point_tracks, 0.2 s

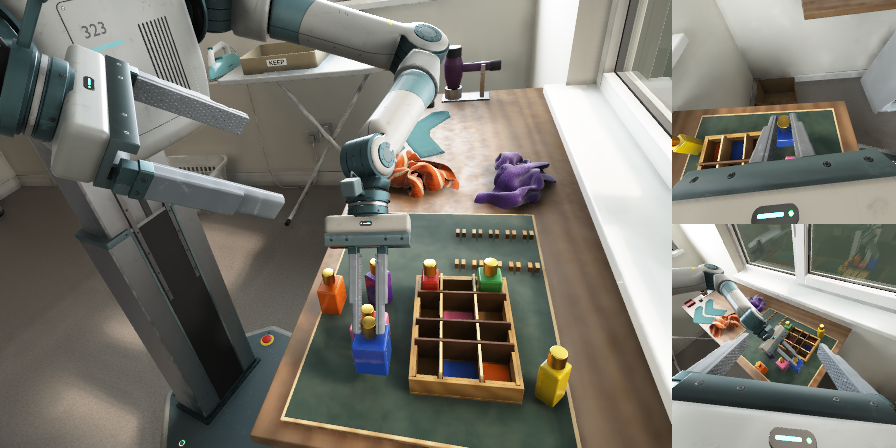R -89 -66 433, 75 16 64, 36 70 -61, 128. L 49 153 637, 0 99 -15, -98 3 21, 23. Camera 636, -15 -81 -56
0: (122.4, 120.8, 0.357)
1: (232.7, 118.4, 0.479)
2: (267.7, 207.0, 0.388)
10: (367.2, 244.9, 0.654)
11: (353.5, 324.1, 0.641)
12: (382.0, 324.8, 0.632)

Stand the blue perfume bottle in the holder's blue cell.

0: (121.6, 120.9, 0.357)
1: (232.1, 118.5, 0.478)
2: (267.0, 207.1, 0.388)
10: (408.6, 232.8, 0.636)
11: (399.9, 314.3, 0.621)
12: (423.0, 314.5, 0.614)
